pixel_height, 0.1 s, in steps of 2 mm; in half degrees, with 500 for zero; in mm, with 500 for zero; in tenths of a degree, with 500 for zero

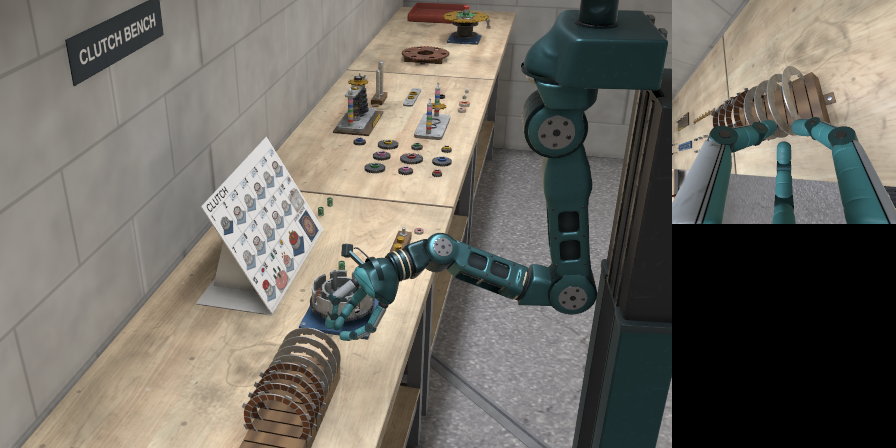R -9 910 1277, -65 72 -24, 66 69 29, 23, tips 0 -19 152, 17 10 152, -17 10 152. Base. Camera 1905, -1 47 88, 100 2 0

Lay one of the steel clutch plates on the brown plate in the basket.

R338325498500500500499i500500500m500500500
